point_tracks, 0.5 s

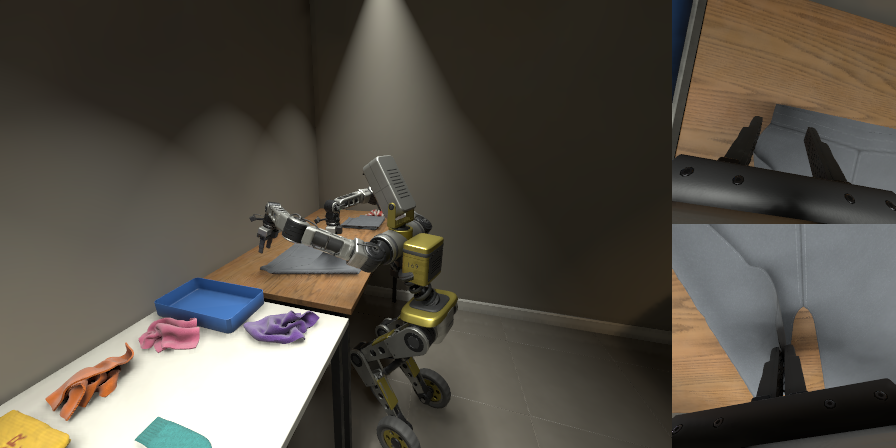R -12 118 1381, 3 96 28, 20 -28 94, 4. L -341 115 1340, -28 88 39, 34 -29 90, 53. Base. Camera 1430, -3 -96 -29
0: (331.8, 223.5, 1.347)
1: (332.0, 247.7, 1.370)
2: (333.0, 245.9, 1.392)
10: (268.5, 225.2, 1.294)
11: (268.0, 244.4, 1.373)
12: (259.4, 249.9, 1.308)
base: (0.000, 0.000, 0.000)

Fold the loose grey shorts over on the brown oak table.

0: (331.8, 223.5, 1.347)
1: (331.9, 247.8, 1.369)
2: (333.1, 245.9, 1.393)
10: (271.1, 237.2, 1.342)
11: (270.4, 255.0, 1.421)
12: (261.9, 260.8, 1.356)
